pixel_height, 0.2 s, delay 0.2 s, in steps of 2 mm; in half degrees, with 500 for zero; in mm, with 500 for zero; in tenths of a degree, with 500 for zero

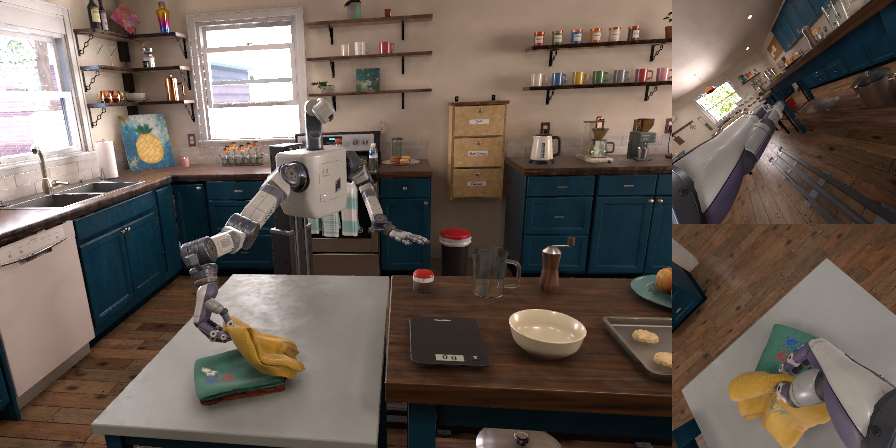R -280 546 1005, 77 58 -25, -63 68 -38, 0, tips 14 40 124, 20 54 125, 4 54 125, -12 49 122, -28 51 109. L 312 710 1988, 34 87 -37, -66 50 56, 29, tips 56 -104 74, 27 -143 97, 5 -154 102, -18 -145 97, -40 -123 85. Base. Camera 1481, -1 27 96, 100 4 0

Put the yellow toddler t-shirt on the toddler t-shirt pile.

R223335466495498507500t502516494i500490496m500496498r500500500l500500500 Lt500500500i500500500m500501500r500500500 B500500500
